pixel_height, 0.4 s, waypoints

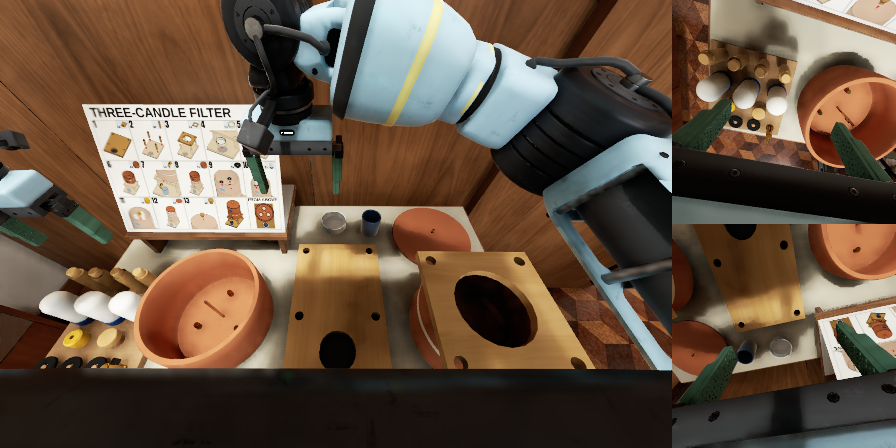R -61 250 287, 0 100 0, -100 0 0, 110. L -457 310 225, 4 100 0, 100 -4 1, 110. Base. Head 0 51. Camera 559, 0 78 63, 100 0 0

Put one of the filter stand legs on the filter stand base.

R299184309 L074231250501502503500 B500500500
